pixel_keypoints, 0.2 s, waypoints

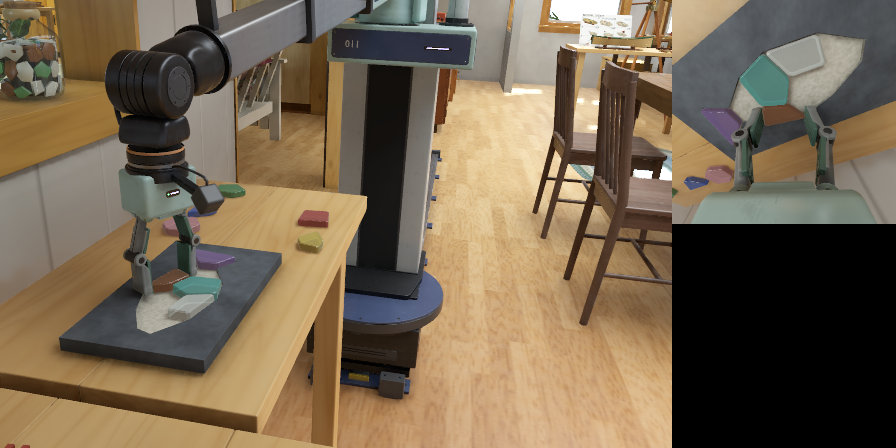R -209 60 717, -4 93 37, -62 26 -74, 52. Camera 357, 4 -93 -36

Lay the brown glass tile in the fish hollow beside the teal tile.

R323433500356557505300590494
